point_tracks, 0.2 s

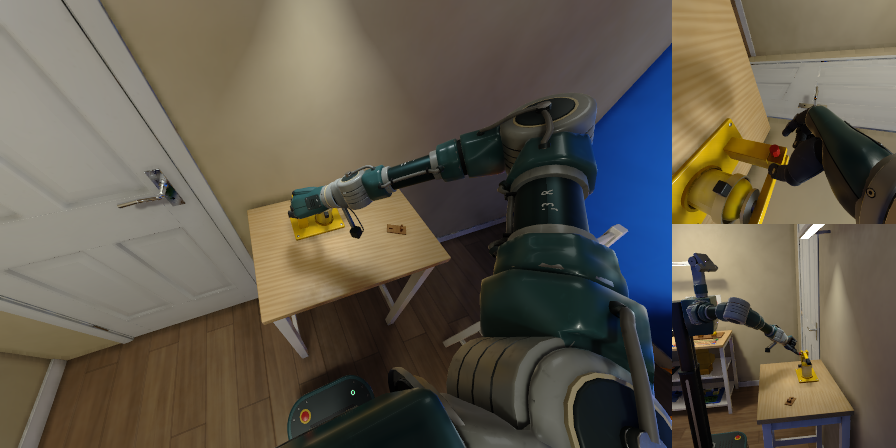R -100 -46 678, -29 -7 96, -92 30 -25, 32, tips 15 14 124, 15 79 125, 6 44 71, -10 41 62, -22 40 56. Camera 650, 0 -62 -78
0: (308.8, 207.9, 0.563)
1: (310.1, 205.3, 0.685)
2: (293.5, 210.2, 0.671)
3: (0.015, 0.014, 0.124)
4: (0.015, 0.079, 0.125)
5: (0.006, 0.044, 0.071)
6: (-0.010, 0.041, 0.062)
7: (-0.022, 0.040, 0.056)

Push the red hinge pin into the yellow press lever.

0: (307.5, 206.5, 0.517)
1: (311.7, 203.8, 0.639)
2: (293.5, 208.1, 0.628)
3: (0.015, 0.013, 0.124)
4: (0.015, 0.080, 0.125)
5: (0.006, 0.043, 0.074)
6: (-0.010, 0.041, 0.064)
7: (-0.022, 0.040, 0.058)
